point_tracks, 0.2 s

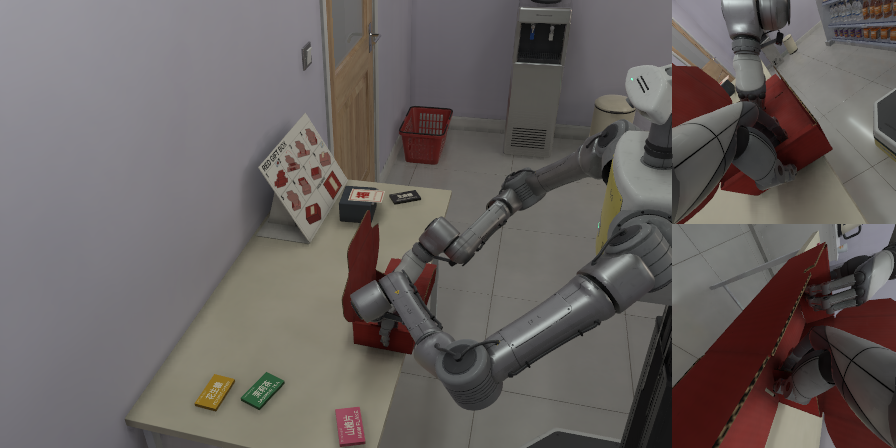R 154 194 1862, -44 45 78, -48 61 -63, 0, tips 17 40 134, 21 54 134, 7 52 134, -11 49 129. L 136 289 1687, 5 82 57, -31 55 -78, 28, tips 15 -29 133, 24 -72 135, 6 -75 134, -11 -71 131. Base. Camera 2064, -5 -83 -55
0: (411.2, 274.8, 1.769)
1: (390.2, 288.6, 1.868)
2: (387.2, 293.4, 1.856)
3: (0.017, 0.040, 0.134)
4: (0.021, 0.054, 0.134)
5: (0.007, 0.052, 0.134)
6: (-0.011, 0.049, 0.129)
10: (387.4, 299.7, 1.619)
11: (385.2, 341.2, 1.669)
12: (389.7, 328.6, 1.706)
13: (0.015, -0.029, 0.133)
14: (0.024, -0.072, 0.135)
15: (0.006, -0.075, 0.134)
16: (-0.011, -0.071, 0.131)
base: (0.000, 0.000, 0.000)

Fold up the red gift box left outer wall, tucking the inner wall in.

0: (411.3, 277.2, 1.775)
1: (390.8, 291.1, 1.874)
2: (387.8, 295.8, 1.862)
3: (0.021, 0.075, 0.117)
4: (0.021, 0.039, 0.126)
5: (0.005, 0.046, 0.130)
6: (-0.011, 0.048, 0.129)
10: (387.3, 301.1, 1.624)
11: (386.0, 340.3, 1.679)
12: (388.7, 332.6, 1.702)
13: (0.015, -0.040, 0.131)
14: (0.024, -0.068, 0.134)
15: (0.007, -0.073, 0.134)
16: (-0.011, -0.070, 0.130)
